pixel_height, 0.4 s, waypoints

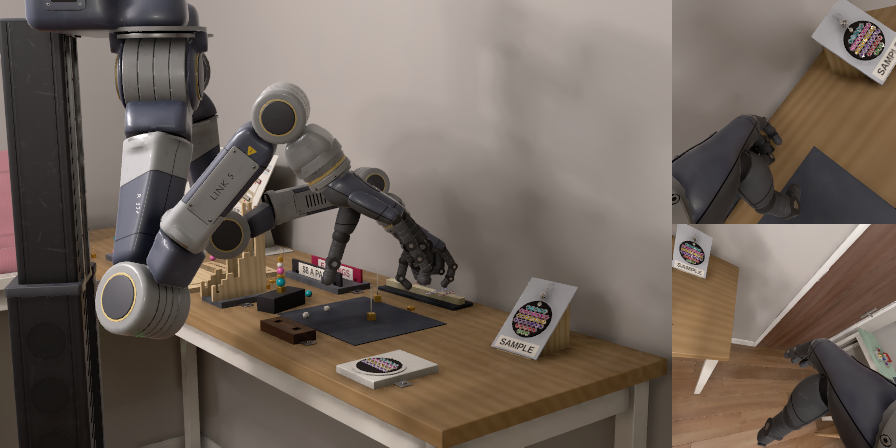R 44 275 1155, 0 100 0, 99 0 11, 96, tips 15 -12 123, 21 106 124, 4 106 125, -13 107 122, -28 104 102. L 172 457 1805, -1 100 0, -97 -1 -23, 39, tips 16 -10 115, 15 -84 116, 6 -44 74, -10 -40 66, -22 -39 59. Base. Camera 528, 0 18 98, 100 2 0

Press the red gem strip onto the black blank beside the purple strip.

R374273252500500500500 L441281050500448500501t500500500i500500500m500500500r500500500l500500499 B500500500
